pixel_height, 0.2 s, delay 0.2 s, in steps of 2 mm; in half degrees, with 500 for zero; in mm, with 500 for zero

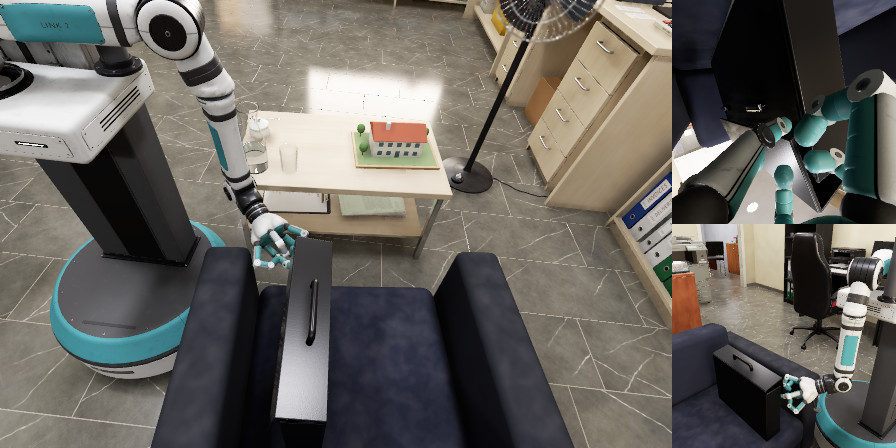R -65 730 493, 59 36 -72, 51 -86 -1, 20, tips 0 0 147, 26 -8 108, 16 22 108, -16 22 108, -25 -8 108. Camera 1312, 5 75 66, 100 -7 0

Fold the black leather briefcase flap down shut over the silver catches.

R287265289500500510499t500501500i500500500m500500500r500500501l500500501
